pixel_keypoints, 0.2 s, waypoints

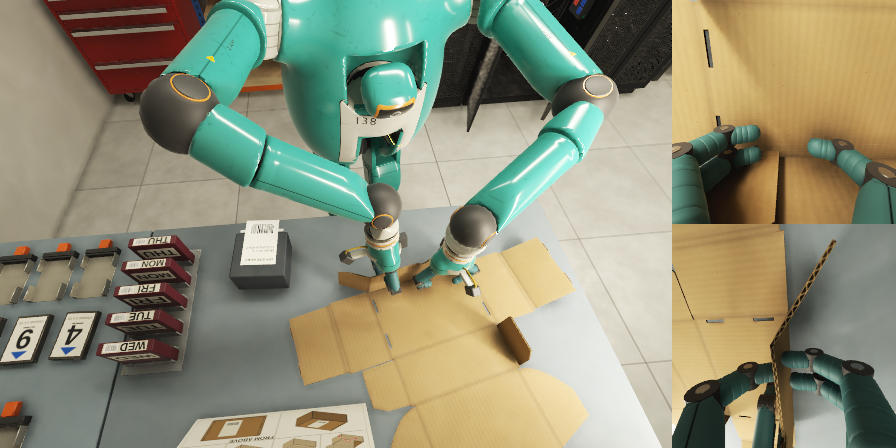R 107 114 699, 17 61 78, -27 -73 63, 3, tips 0 -11 128, 12 5 130, -12 12 128. L 236 130 742, 4 54 84, -96 25 -12, 44, tips 0 32 130, 12 -30 131, -12 -29 130. Base. Camera 717, -3 -53 -85

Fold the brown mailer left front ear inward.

R544525505549577507546568501t500508497i500488495m500501500 L620550492593599480616590483t500499500i500500500m500500500 B500500500
